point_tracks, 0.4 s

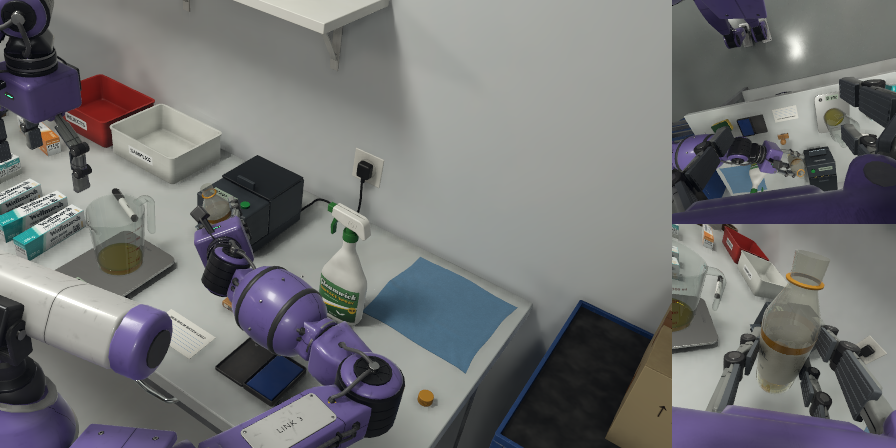R -231 -5 1416, -18 -35 92, 94 -35 5, 53. L -419 -78 1025, -10 80 60, -81 -41 41, 128. Camera 1071, 11 -79 -60
0: (222.9, 242.6, 1.306)
1: (204.1, 226.6, 1.415)
2: (238.0, 214.2, 1.418)
10: (36.8, 96.0, 0.954)
11: (17.3, 151.4, 1.056)
12: (82.9, 189.8, 0.995)

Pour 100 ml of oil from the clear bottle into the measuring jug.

0: (267.0, 271.2, 1.273)
1: (240.5, 249.9, 1.374)
2: (272.1, 244.9, 1.389)
10: (36.9, 96.0, 0.953)
11: (17.3, 151.2, 1.055)
12: (82.8, 190.0, 0.995)
